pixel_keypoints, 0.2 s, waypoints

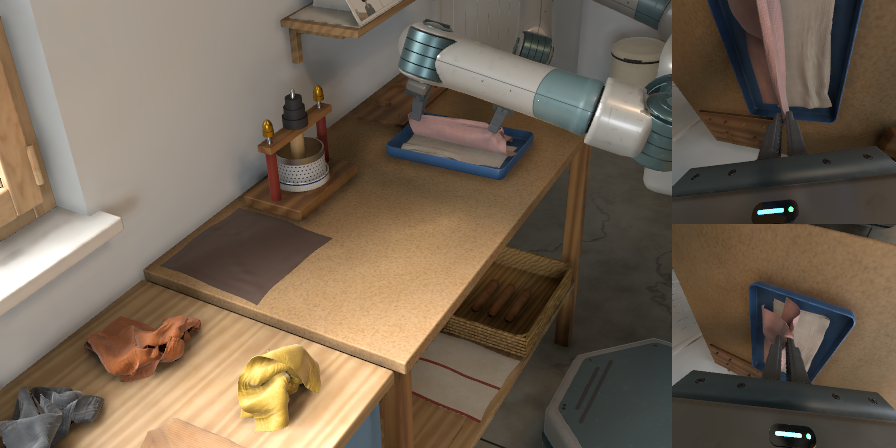R 377 -234 1983, -14 50 86, -45 74 -50, 8. L 203 -275 2077, -5 53 84, -45 74 -50, 9. Base. Camera 990, -7 -84 -54

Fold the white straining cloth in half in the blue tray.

R668323496655361497652371499 L581304496575352500579342497 B500500500
